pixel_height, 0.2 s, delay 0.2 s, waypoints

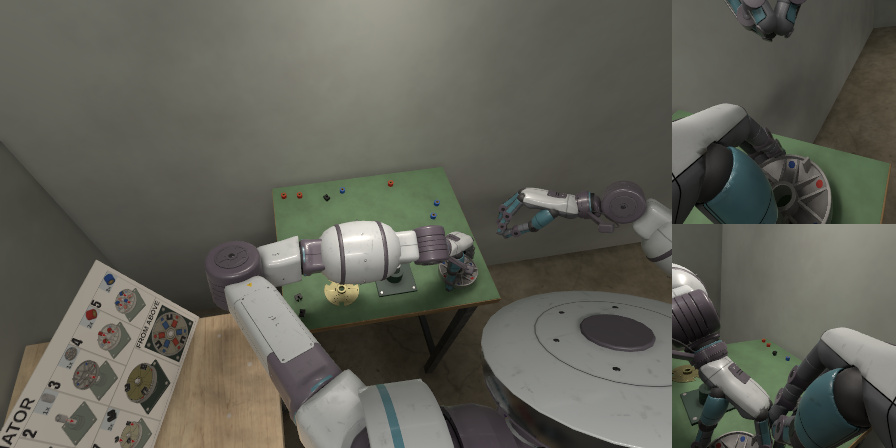R 433 844 583, -48 86 -15, -70 -28 66, 0, tips 21 51 153, 30 65 154, 6 63 154. L 346 1001 558, 21 97 -14, -56 1 -83, 103, tips 22 2 155, 30 -122 156, 6 -120 154. Base. Camera 1029, 0 81 58, 100 0 0

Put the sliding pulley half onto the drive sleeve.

R505229185t501502500i500497499m500498499 L458267034501500502485t500480502i500511502m500510500 B500500500
